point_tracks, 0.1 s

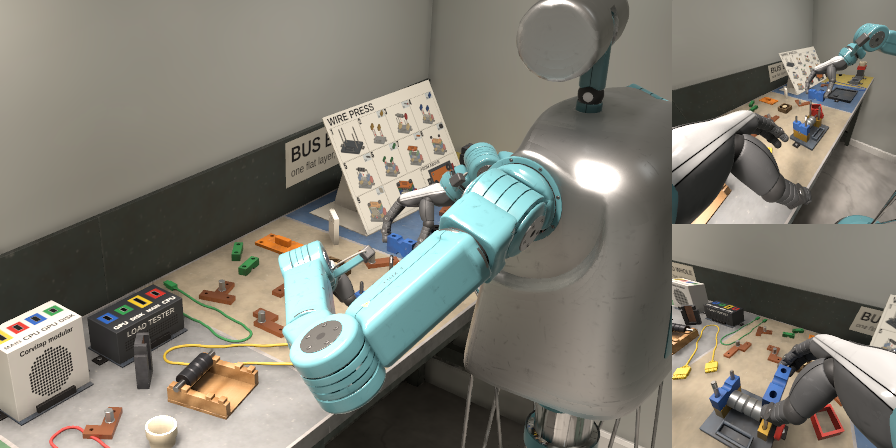R 133 36 1840, -33 94 1, -79 -28 55, 54, tips 15 11 124, 24 80 125, 6 81 125. L 31 138 1556, 52 65 56, 37 42 -83, 72, tips 15 -3 124, 24 -90 125, 7 -90 125. Base. Camera 1002, 1 -90 -44
0: (421.5, 184.3, 1.839)
1: (417.0, 246.2, 1.820)
2: (386.5, 235.4, 1.860)
3: (0.015, 0.011, 0.124)
4: (0.024, 0.080, 0.125)
5: (0.006, 0.081, 0.125)
10: (315.6, 260.4, 1.490)
11: (364.0, 318.4, 1.518)
12: (343.0, 291.6, 1.595)
13: (0.015, -0.003, 0.124)
14: (0.024, -0.090, 0.125)
15: (0.007, -0.090, 0.125)
base: (0.000, 0.000, 0.000)

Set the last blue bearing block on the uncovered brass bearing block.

0: (419.4, 187.9, 1.840)
1: (411.8, 248.7, 1.825)
2: (387.3, 240.0, 1.858)
3: (0.016, 0.039, 0.119)
4: (0.023, 0.066, 0.124)
5: (0.007, 0.068, 0.122)
10: (315.6, 260.4, 1.490)
11: (364.1, 318.4, 1.518)
12: (343.0, 291.5, 1.595)
15: (0.007, -0.091, 0.125)
